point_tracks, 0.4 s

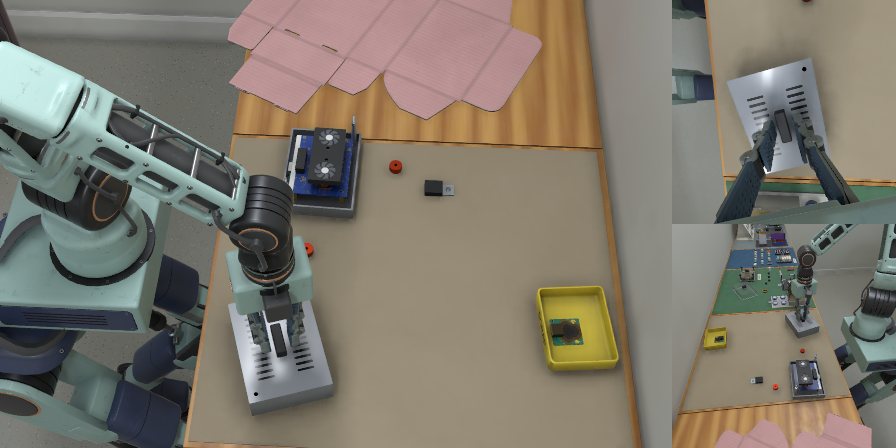R -77 148 1246, 1 57 82, 97 -21 13, 26. Base. Camera 1176, -1 -57 -82
0: (271.0, 288.1, 1.147)
1: (260.4, 337.6, 1.243)
2: (294.2, 329.6, 1.249)
base: (0.000, 0.000, 0.000)

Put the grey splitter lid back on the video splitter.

0: (270.9, 287.8, 1.146)
1: (270.0, 335.0, 1.244)
2: (284.5, 331.6, 1.247)
